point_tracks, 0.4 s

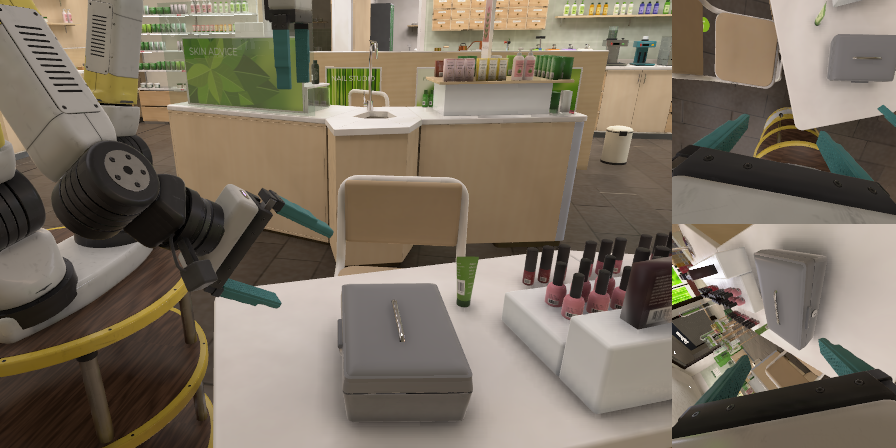R -54 54 646, 64 33 70, -59 79 16, 110. L -77 -268 894, 1 93 37, -21 36 -91, 110. Camera 484, -1 -93 -37
0: (223.0, 235.4, 0.563)
1: (323.1, 224.5, 0.636)
2: (267.5, 300.5, 0.657)
10: (290.3, 7.0, 0.849)
11: (282.3, 81.5, 0.835)
12: (302.6, 75.1, 0.953)

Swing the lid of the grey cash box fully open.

0: (228.1, 269.7, 0.582)
1: (329.9, 250.4, 0.640)
2: (279.4, 320.9, 0.679)
10: (290.1, 7.0, 0.849)
11: (282.2, 81.5, 0.835)
12: (302.5, 75.0, 0.953)
